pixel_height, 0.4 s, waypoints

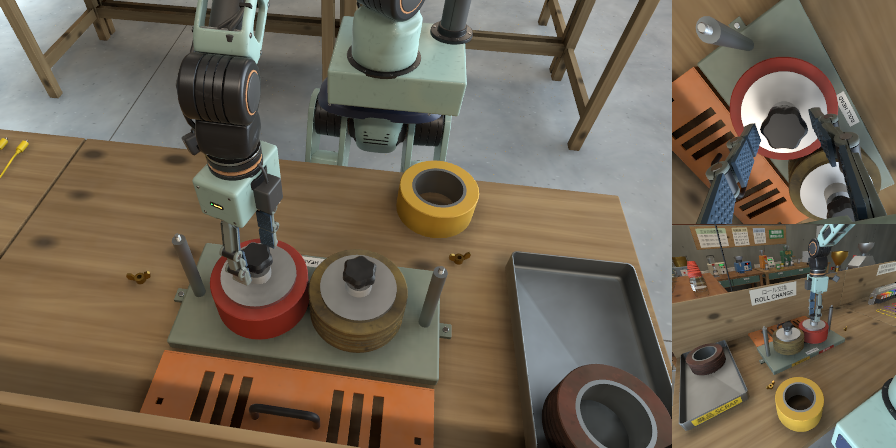R -114 567 407, 0 100 -1, 43 1 90, 62. Base. Camera 729, 1 77 63, 100 -1 0

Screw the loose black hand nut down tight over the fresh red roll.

R254252161500389501499 B500501500
